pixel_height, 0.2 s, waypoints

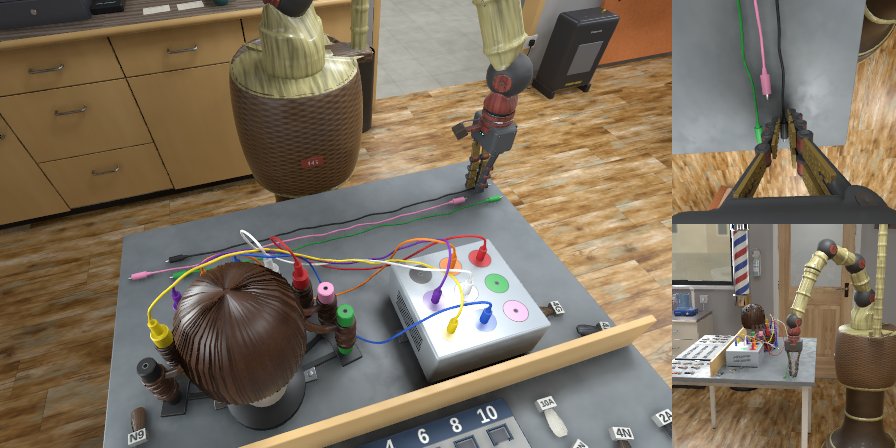R 329 647 722, 3 100 1, -26 0 97, 12. Base. Camera 674, -2 74 68, 100 2 0

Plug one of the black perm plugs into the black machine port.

R479174059505511502488 B500500500
